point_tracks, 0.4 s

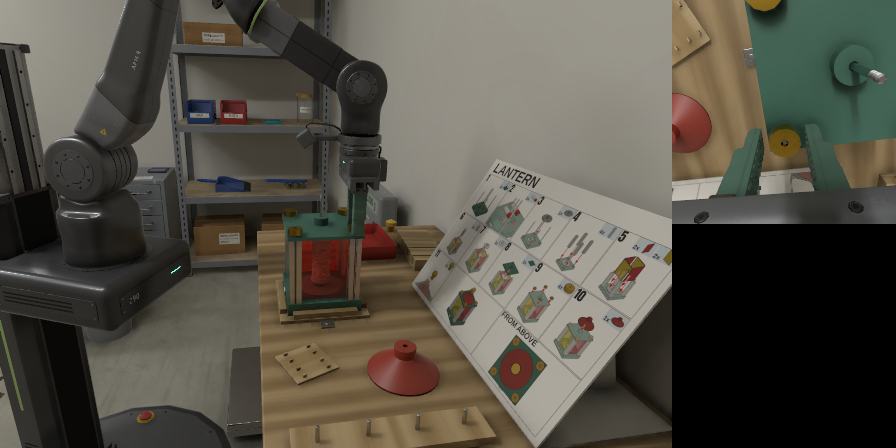R 33 0 732, -3 94 33, -15 -33 93, 32. Base. Camera 406, 3 -95 -32
0: (358.0, 152.9, 0.693)
1: (357.6, 228.1, 0.707)
2: (351.8, 218.1, 0.756)
base: (0.000, 0.000, 0.000)

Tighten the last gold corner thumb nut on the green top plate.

0: (358.1, 152.9, 0.693)
1: (364.8, 227.3, 0.713)
2: (345.0, 218.8, 0.751)
